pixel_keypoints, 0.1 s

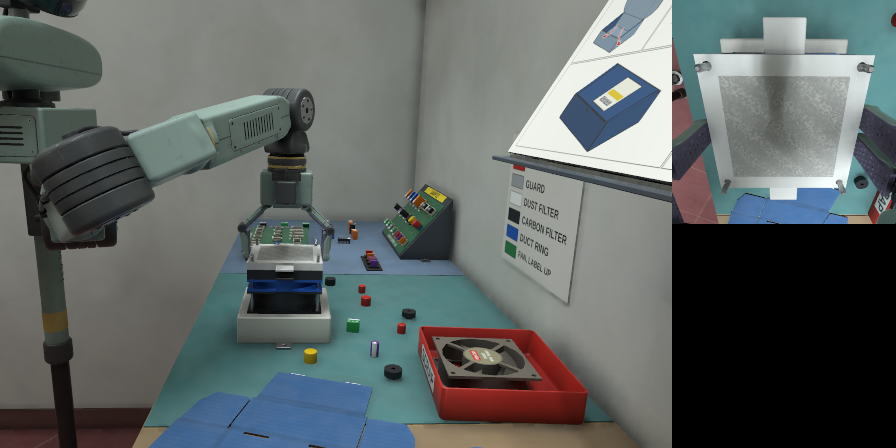R -85 57 889, -3 98 21, 100 2 7, 119. Base. Camera 366, 3 -98 -21

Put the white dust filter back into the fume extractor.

R450447501411549501487552500
